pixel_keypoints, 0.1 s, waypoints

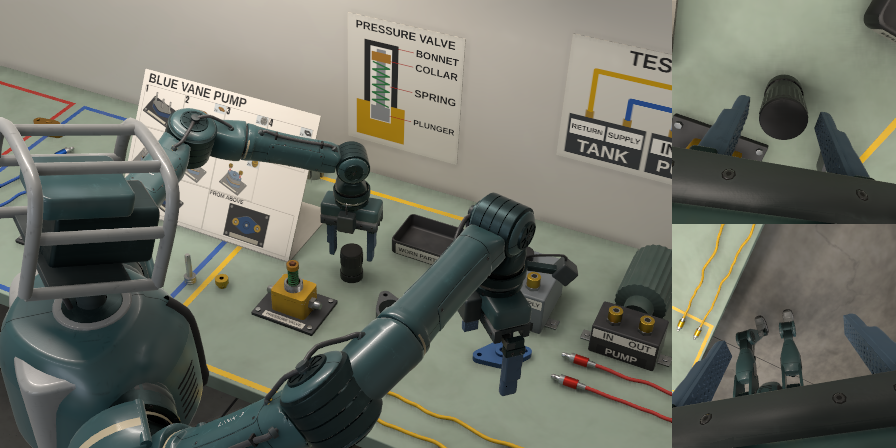R 196 165 1351, 1 79 61, 29 58 -76, 110. L 31 52 2051, 1 79 62, 96 17 -23, 64. Base. Camera 1363, -1 -79 -61

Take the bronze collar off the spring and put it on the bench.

R658585500 L508443482524522483492513481 B500500500
